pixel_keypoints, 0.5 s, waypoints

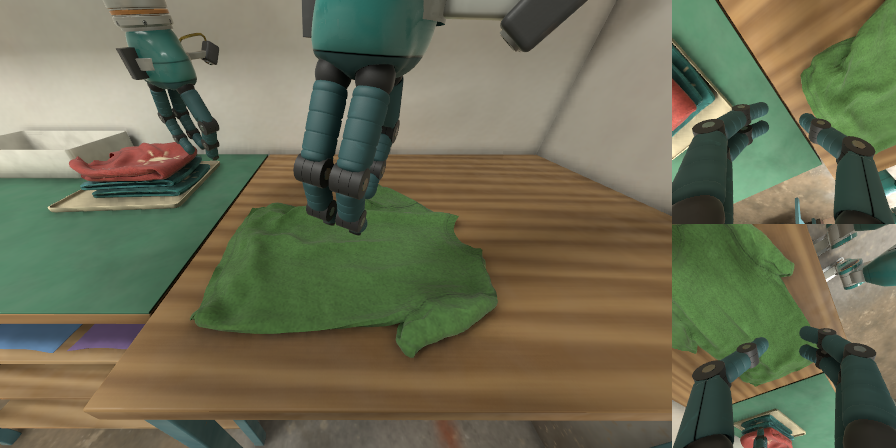R 18 -23 189, -5 78 63, -45 54 -71, 34, tips 0 -26 145, 12 25 146, -12 25 146. L -223 -130 373, 3 72 69, 81 39 -44, 34, tips 0 26 146, 12 -25 147, -12 -25 146. Base. Head 0 36. Camera 259, 0 -81 -58

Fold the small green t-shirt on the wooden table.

R305393748368542643314605632t500500500i500500500m500500500 L390313668415428626410406650t500500499i500500500m500500500 B500500500 E500500
